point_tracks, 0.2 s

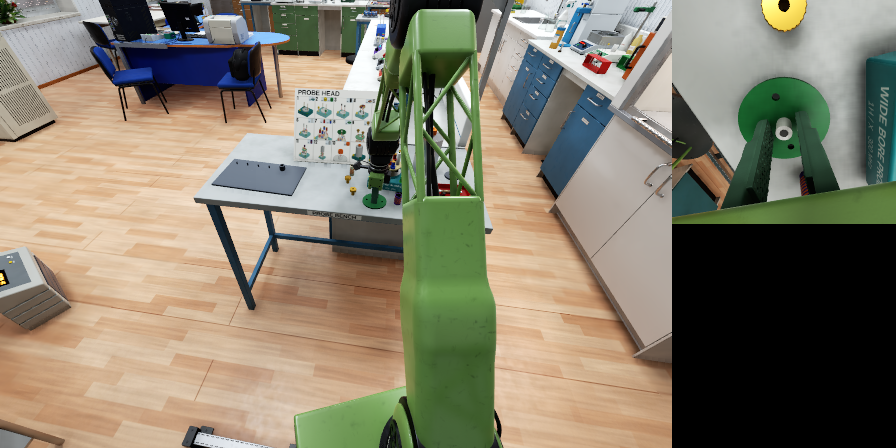R 144 -88 1071, -1 73 69, 24 -67 71, 25. Base. Camera 679, 0 -73 -69
0: (376.8, 172.4, 0.989)
1: (372.6, 203.1, 1.056)
2: (374.3, 195.9, 1.087)
base: (0.000, 0.000, 0.000)

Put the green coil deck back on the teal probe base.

0: (376.8, 172.6, 0.989)
1: (372.5, 203.3, 1.056)
2: (374.2, 196.0, 1.088)
